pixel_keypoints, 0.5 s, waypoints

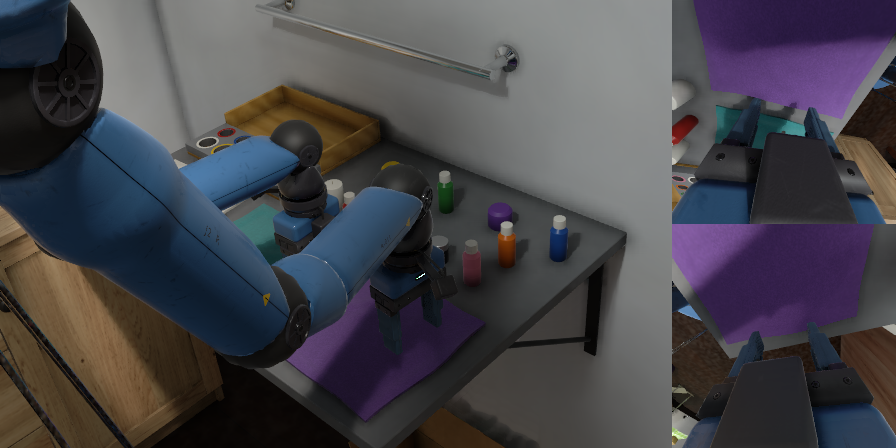R 106 145 1143, 12 82 57, 77 -44 47, 65. L -31 75 1273, 11 82 57, -68 48 -55, 64. Base. Camera 846, -12 -82 -57

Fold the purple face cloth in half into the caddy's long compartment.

R568555505555680504593635505 L473484497464599499501560495
